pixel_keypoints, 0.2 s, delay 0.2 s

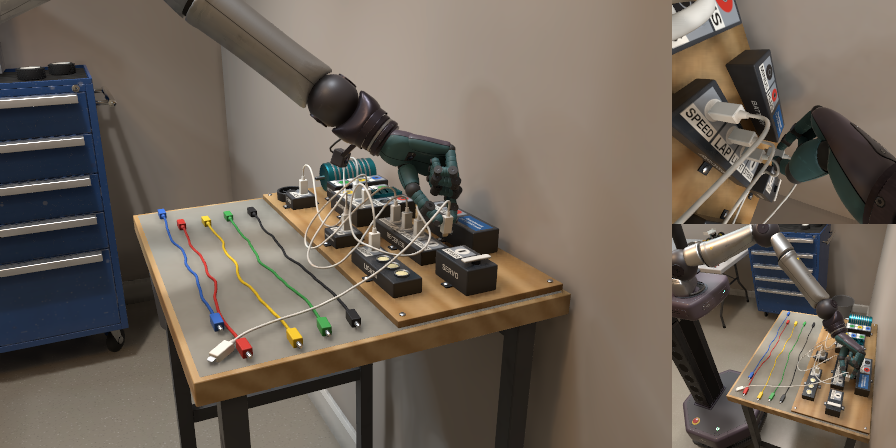R 157 -13 906, 29 87 -40, 92 -15 36, 3, tips 15 33 124, 16 57 126, 7 45 63, -10 43 56, -22 42 51. Base. Camera 1190, -2 -94 -34

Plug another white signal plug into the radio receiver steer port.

R567388492590492492600489491t501511497i502487495m500500500r500500500l501499501 B500500500
